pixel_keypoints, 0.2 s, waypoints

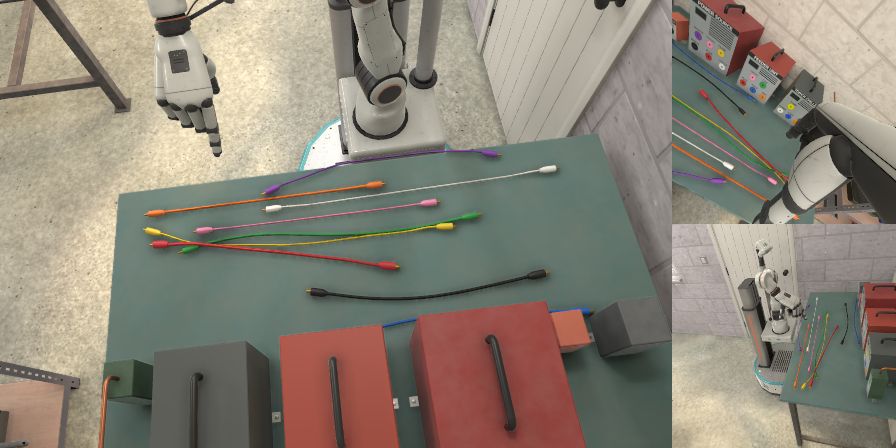R -259 -225 1077, 7 39 92, 12 91 -40, 97, tips 21 -16 175, 22 143 178, 9 62 106, -14 57 94, -31 55 85. Base. Camera 2021, -7 -40 -92

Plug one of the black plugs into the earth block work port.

R361287500378307502379378499t500500500i500505498m500500500r500500500l501499500 B506510508
